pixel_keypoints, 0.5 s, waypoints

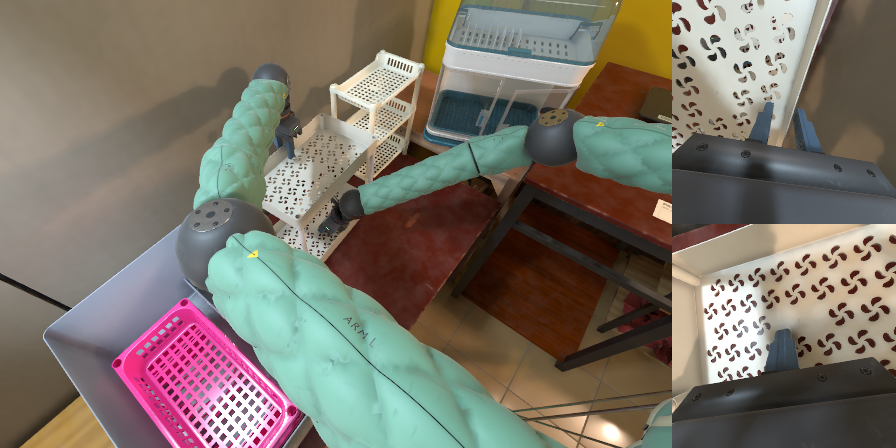R -48 17 1075, -49 36 80, 51 -63 59, 0. L -146 -210 900, 3 58 82, -81 -46 35, 30. Base. Camera 904, -3 -58 -82

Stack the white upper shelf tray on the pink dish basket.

R502490511485513511488507510 L442338504442385505457397501 B500500500
